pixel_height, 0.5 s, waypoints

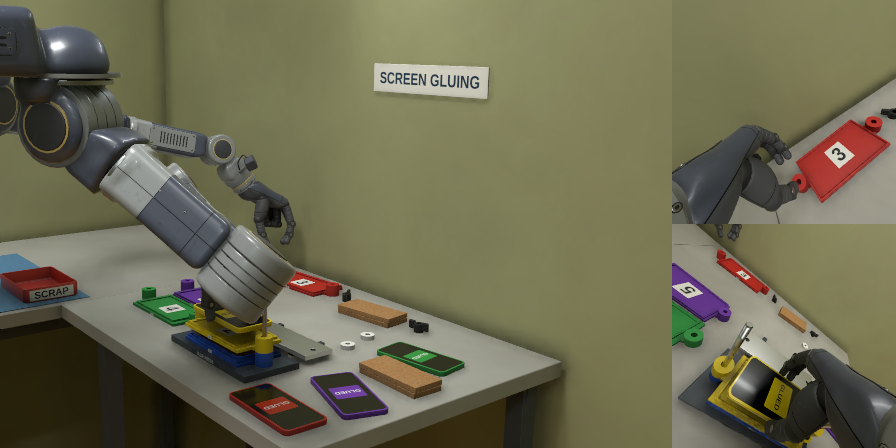R -163 418 1311, 1 100 0, 78 0 62, 64, tips 14 6 124, 24 84 125, 6 85 126, -10 43 56, -22 42 51. L -128 416 1812, 12 98 -18, -84 0 -54, 31, tips 15 -24 124, 24 -70 125, 7 -70 125, -10 -40 66, -21 -39 60. Base. Camera 500, 0 20 98, 100 -2 0

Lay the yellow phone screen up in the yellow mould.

R231317065497502498486t500503500i500499500m500498500r500500500l501499501 L275238084500500500499t500500500i500500500m500500500r500500500l501500499 B500500500
